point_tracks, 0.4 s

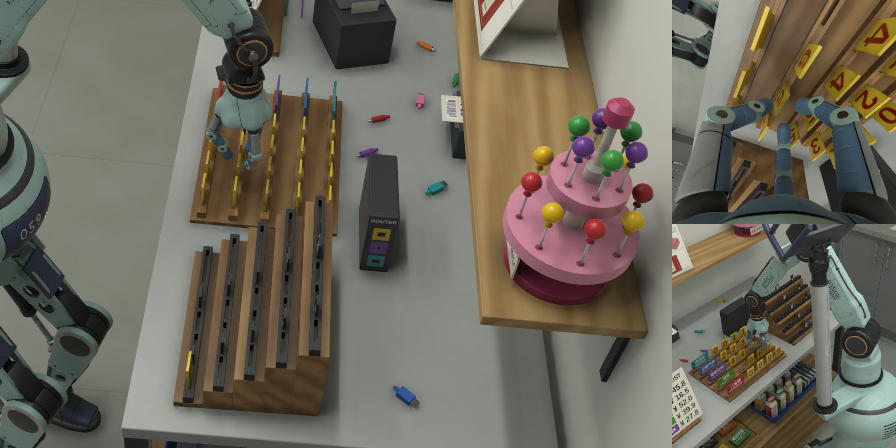R -166 -124 1761, -10 67 74, 99 9 5, 30, tips 0 -23 147, 19 12 147, -20 12 147. Base. Camera 2132, 11 -67 -73
0: (243.1, 100.7, 1.672)
1: (226.5, 151.0, 1.760)
2: (254.9, 153.8, 1.762)
3: (0.000, -0.023, 0.147)
4: (0.019, 0.012, 0.147)
5: (-0.020, 0.012, 0.147)
base: (0.000, 0.000, 0.000)

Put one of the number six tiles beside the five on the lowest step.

0: (242.7, 104.3, 1.681)
1: (229.1, 154.8, 1.768)
2: (251.2, 157.0, 1.770)
3: (0.000, -0.017, 0.147)
4: (0.014, 0.009, 0.147)
5: (-0.016, 0.009, 0.147)
